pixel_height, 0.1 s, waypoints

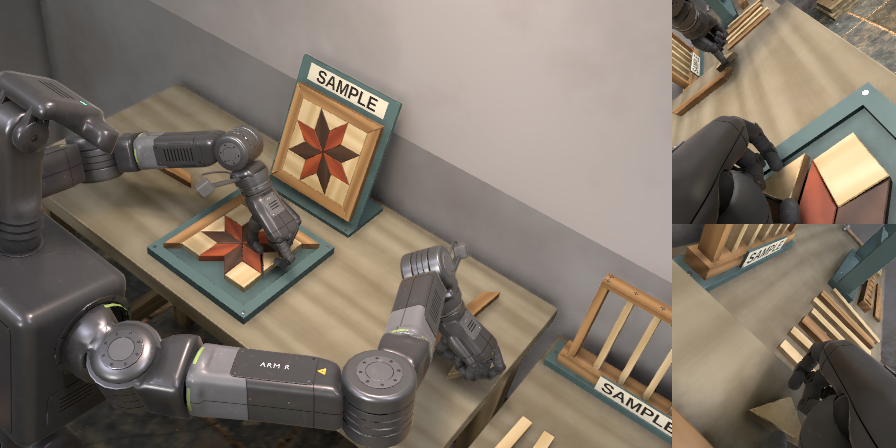R 332 1067 829, -1 100 0, 86 1 -51, 26, tips 16 18 107, 16 76 107, 6 44 74, -10 40 66, -21 39 59. L -21 1043 1037, -2 100 -2, -77 0 64, 17, tips 17 -25 107, 17 -68 108, 7 -45 63, -10 -42 56, -22 -42 51. Base. Camera 1074, 7 67 74, 99 -10 0

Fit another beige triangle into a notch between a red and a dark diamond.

R464368007500500500490t500507499i501491498m500500497r500500497l500500497 L266260023500500500484t500493497i501507497m500501500r500500500l501501500 B500500500
